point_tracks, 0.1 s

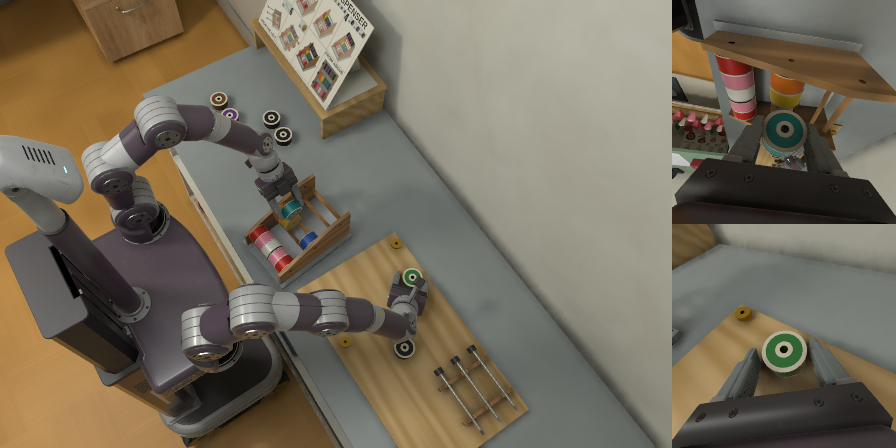R 210 158 1617, 23 -44 87, 96 26 -12, 69. L -125 -44 1551, 30 68 67, 79 -57 23, 55. Base. Camera 1548, 2 -43 -90
0: (404.7, 303.6, 1.513)
1: (394.7, 275.1, 1.622)
2: (425.5, 283.8, 1.612)
10: (271.8, 173.7, 1.471)
11: (299.6, 198.9, 1.559)
12: (277.0, 214.6, 1.542)
base: (0.000, 0.000, 0.000)

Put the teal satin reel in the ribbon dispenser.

0: (404.8, 303.7, 1.513)
1: (394.7, 275.2, 1.622)
2: (425.6, 283.9, 1.612)
10: (277.2, 183.2, 1.475)
11: (306.4, 209.8, 1.553)
12: (287.2, 224.4, 1.538)
